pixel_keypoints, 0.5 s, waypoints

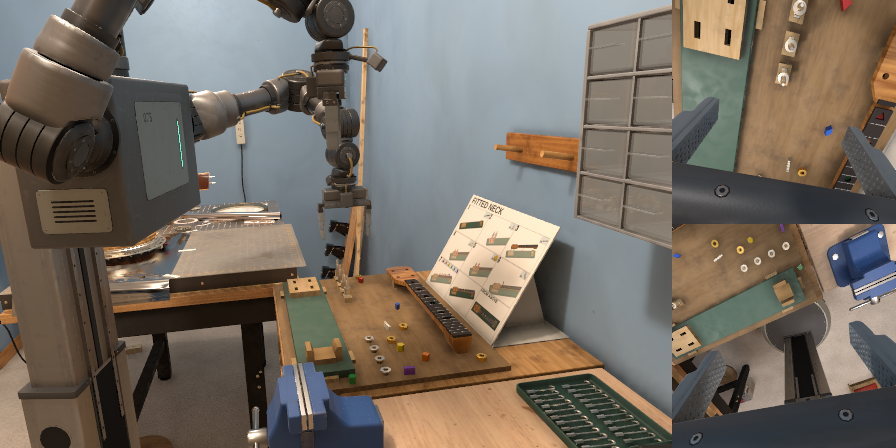R -3 -154 898, 4 97 23, -4 24 -97, 110. L 25 23 1313, 4 97 23, 98 -8 15, 110. Base. Camera 1417, -4 -97 -23

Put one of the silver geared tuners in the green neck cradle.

R492272479498372480490381478 L507461505525524503493528507 B500500500
